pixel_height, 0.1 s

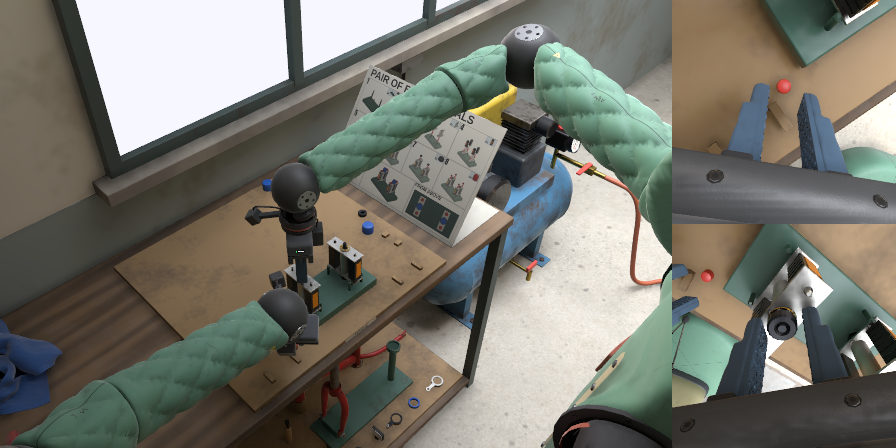R -77 908 883, 0 100 0, -8 0 100, 29. L -94 989 776, 2 89 46, 100 0 -3, 24. Camera 1050, -1 66 75, 100 1 0

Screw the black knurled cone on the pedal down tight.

R300269143500445500500 L291338062
